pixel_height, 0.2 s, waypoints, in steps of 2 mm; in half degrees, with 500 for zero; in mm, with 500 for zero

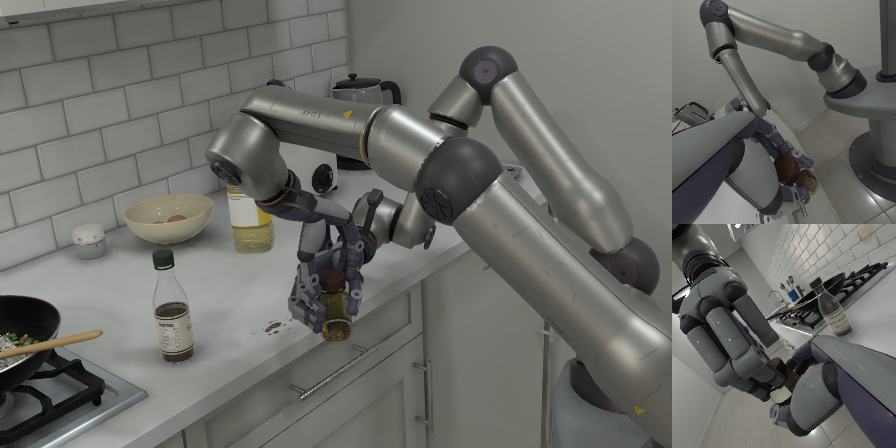R -36 512 1008, 19 31 -93, -98 0 -19, 30, tips 14 27 136, 24 73 137, 6 75 136, -14 79 133. L -39 464 1013, 3 100 0, -66 2 -75, 49, tips 16 -19 137, 25 -84 138, 6 -84 138, -11 -30 88. Camera 1505, -2 35 94, 100 7 0

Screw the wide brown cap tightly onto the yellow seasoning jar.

R334308496500500499486t502527492i499487496m500492497r501492499 L330276521498421499501t500500500i500500500m500500500r500500500
